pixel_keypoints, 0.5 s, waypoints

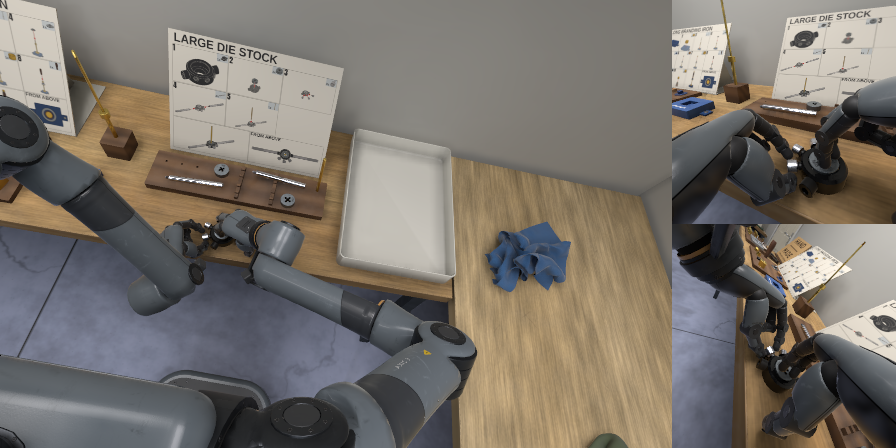R -242 41 900, -26 34 90, -74 -68 5, 61, tips 17 8 124, 27 84 125, 6 86 125, -13 40 67. L -328 34 907, 30 0 95, 51 84 -16, 8, tips 16 -30 122, 25 -63 124, 6 -45 64, -14 -42 56. Base. Camera 882, 18 -46 -87

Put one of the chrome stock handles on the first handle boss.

R403502514413543511391513513t500500500i500498500m500496500r500500500 L311507447356518452346495456t501514501i501487501m500502508r500501505 B500500500
